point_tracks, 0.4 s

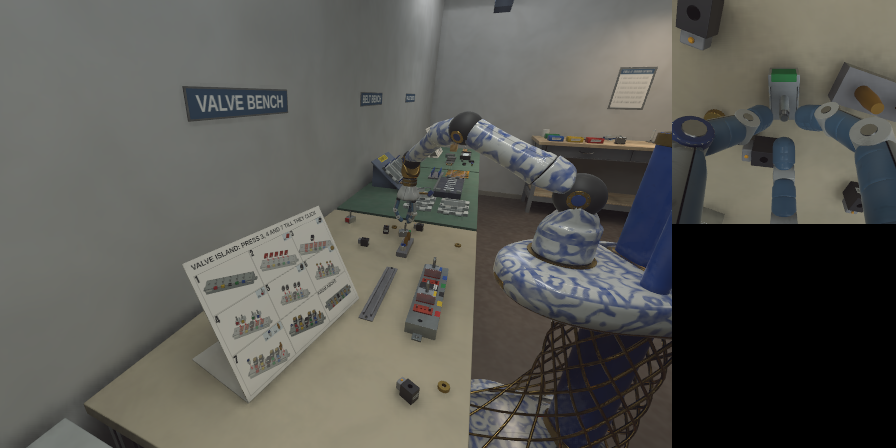R 298 -22 1333, 0 93 38, -57 31 -76, 20, tips 0 -18 146, 16 9 146, -16 9 147. Base. Camera 565, 1 -92 -38
0: (407.6, 190.6, 1.288)
1: (406.9, 216.5, 1.348)
2: (403.1, 219.3, 1.318)
3: (0.000, -0.018, 0.146)
4: (0.016, 0.009, 0.146)
5: (-0.016, 0.009, 0.147)
base: (0.000, 0.000, 0.000)

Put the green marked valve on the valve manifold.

0: (406.6, 196.9, 1.298)
1: (406.0, 222.3, 1.359)
2: (402.2, 225.2, 1.329)
3: (0.000, -0.018, 0.145)
